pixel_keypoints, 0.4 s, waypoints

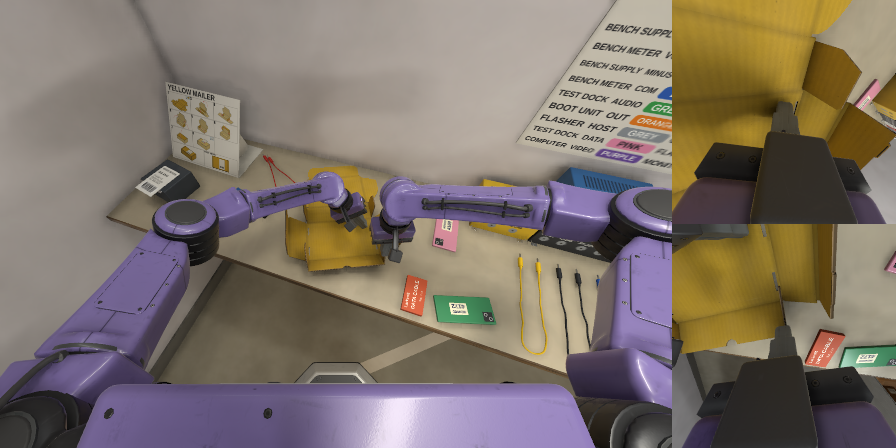R 130 68 683, 0 57 82, 100 -6 5, 0. L 85 -3 810, 52 44 74, 85 -35 -39, 0. Base. Head 0 56. Camera 686, 0 -56 -83

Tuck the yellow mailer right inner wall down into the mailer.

R552478554540517547549516547 L507470506528497505523501504 E500500
